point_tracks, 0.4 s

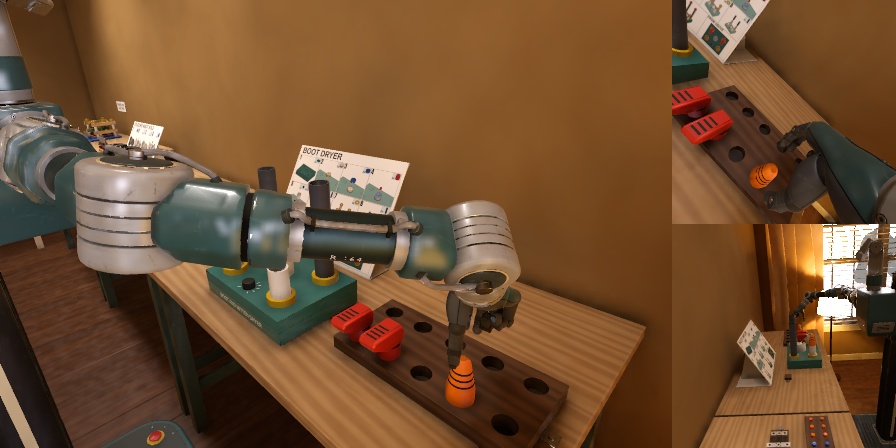R 178 161 553, -1 91 41, 54 -34 77, 68, tips 15 5 125, 24 88 126, 6 89 126, -10 40 66, -21 39 59. Base. Camera 498, -5 -93 -37
0: (475.7, 263.9, 0.504)
1: (452.8, 357.7, 0.519)
2: (471.3, 321.8, 0.587)
3: (0.015, 0.005, 0.125)
4: (0.024, 0.088, 0.126)
5: (0.006, 0.089, 0.126)
6: (-0.010, 0.040, 0.066)
7: (-0.021, 0.039, 0.059)
base: (0.000, 0.000, 0.000)

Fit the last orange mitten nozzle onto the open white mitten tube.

0: (475.3, 291.3, 0.521)
1: (454.1, 378.5, 0.541)
2: (470.0, 346.0, 0.599)
3: (0.015, 0.011, 0.125)
4: (0.024, 0.081, 0.126)
5: (0.006, 0.081, 0.126)
6: (-0.010, 0.040, 0.065)
